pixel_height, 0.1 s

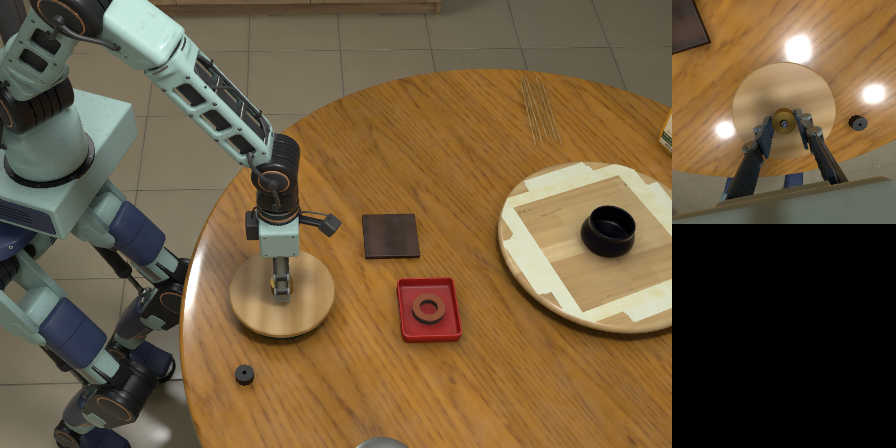R -64 1156 823, 0 100 -1, 6 -1 -100, 37. Base. Camera 1224, 2 77 63, 100 -2 0

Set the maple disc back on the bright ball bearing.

R281279066500500500515 B500500500
